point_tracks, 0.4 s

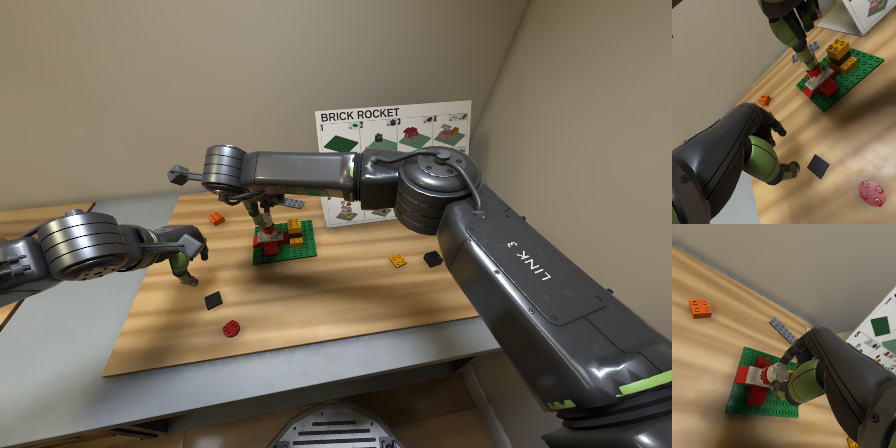R -169 -19 589, -1 69 72, 9 -72 69, 16, tips 15 25 124, 15 66 125, 7 44 63, -10 43 56, -22 42 51. L -277 87 502, 0 70 71, 3 71 -70, 28, tips 15 -17 124, 15 -77 125, 6 -43 74, -10 -40 66, -22 -39 59. Base. Head -2 46. Camera 525, 0 -69 -72
0: (251.6, 172.2, 0.502)
1: (261.2, 220.3, 0.576)
2: (265.6, 209.8, 0.601)
3: (0.015, 0.025, 0.124)
4: (0.015, 0.066, 0.125)
5: (0.007, 0.044, 0.063)
6: (-0.010, 0.043, 0.056)
7: (-0.022, 0.042, 0.051)
10: (169.4, 225.0, 0.416)
11: (193.1, 276.7, 0.485)
12: (201.7, 256.7, 0.519)
13: (0.015, -0.017, 0.124)
14: (0.015, -0.077, 0.125)
15: (0.006, -0.043, 0.074)
16: (-0.010, -0.040, 0.066)
17: (-0.022, -0.039, 0.059)
base: (0.000, 0.000, 0.000)
head: (-0.034, 0.801)

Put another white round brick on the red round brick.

0: (252.6, 174.3, 0.508)
1: (262.9, 219.4, 0.587)
2: (265.5, 213.3, 0.602)
3: (0.016, 0.035, 0.122)
4: (0.016, 0.056, 0.123)
5: (0.007, 0.045, 0.063)
6: (-0.010, 0.044, 0.056)
10: (169.6, 225.0, 0.416)
11: (193.1, 276.7, 0.485)
12: (201.8, 256.7, 0.519)
13: (0.015, -0.016, 0.124)
14: (0.015, -0.076, 0.125)
17: (-0.021, -0.039, 0.059)
